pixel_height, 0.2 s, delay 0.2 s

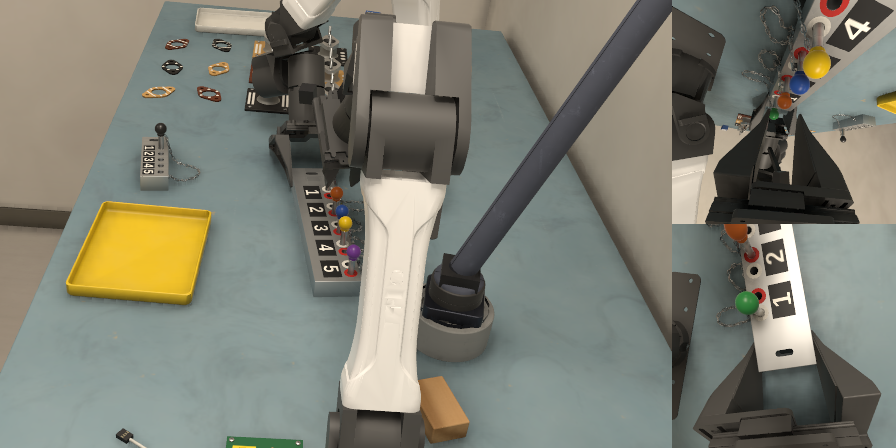R 28 631 1074, 10 82 -57, -99 1 -16, 60. L 64 564 965, -18 76 62, -96 0 -28, 32. Camera 649, 6 55 83, 99 -10 0

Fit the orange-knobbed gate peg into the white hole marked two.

R311179019500500500495 L335192060500500499500
